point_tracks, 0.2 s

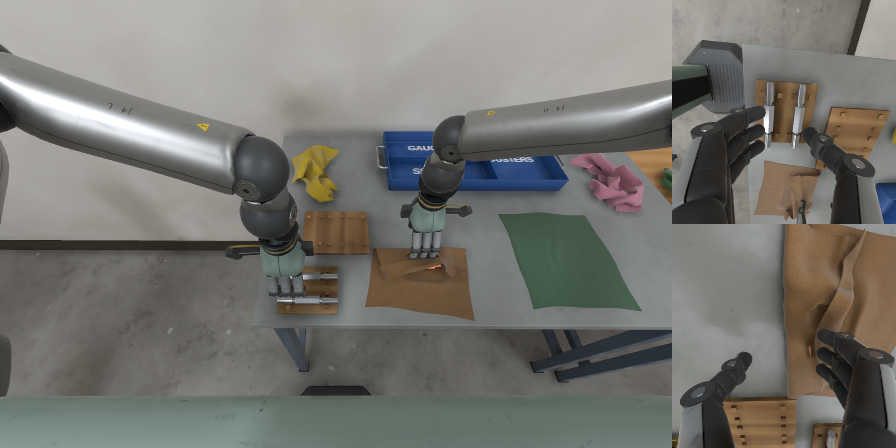R 204 37 730, 1 58 81, 5 81 -58, 75, tips 0 -47 145, 23 46 146, 0 46 147, -23 46 147. L -93 103 597, 0 52 86, -1 -86 52, 43, tips 0 31 145, 23 -30 147, 0 -30 147, -23 -30 147. Base. Head 0 54. Camera 666, 0 -58 -81
0: (426.9, 208.1, 0.632)
1: (411.2, 222.5, 0.757)
2: (419.2, 253.9, 0.702)
3: (0.000, -0.047, 0.145)
4: (0.023, 0.046, 0.146)
5: (0.000, 0.046, 0.147)
6: (-0.023, 0.046, 0.147)
10: (281.3, 246.8, 0.494)
11: (291.7, 258.6, 0.613)
12: (289.5, 287.1, 0.581)
13: (0.000, 0.031, 0.145)
14: (0.023, -0.030, 0.147)
15: (0.000, -0.030, 0.147)
16: (-0.023, -0.030, 0.147)
base: (0.000, 0.000, 0.000)
head: (-0.001, 0.949)

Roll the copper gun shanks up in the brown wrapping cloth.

0: (426.5, 209.3, 0.636)
1: (411.0, 223.3, 0.761)
2: (418.9, 254.8, 0.705)
4: (0.023, 0.045, 0.146)
6: (-0.023, 0.045, 0.147)
10: (281.1, 246.8, 0.495)
11: (291.6, 258.5, 0.614)
12: (289.4, 287.2, 0.581)
head: (-0.003, 0.949)
